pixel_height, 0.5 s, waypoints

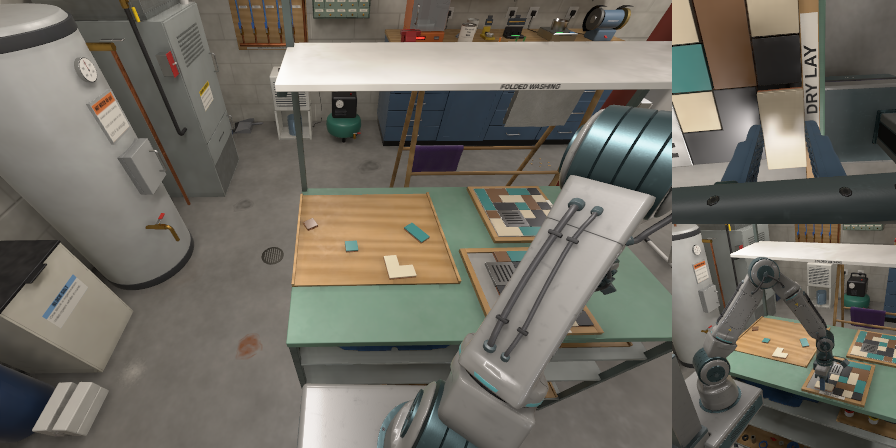R 486 677 332, 0 100 -1, 2 -1 -100, 38. Base. Camera 717, 0 72 69, 100 0 0

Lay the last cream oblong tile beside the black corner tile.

R529316031500500500490 B500500500
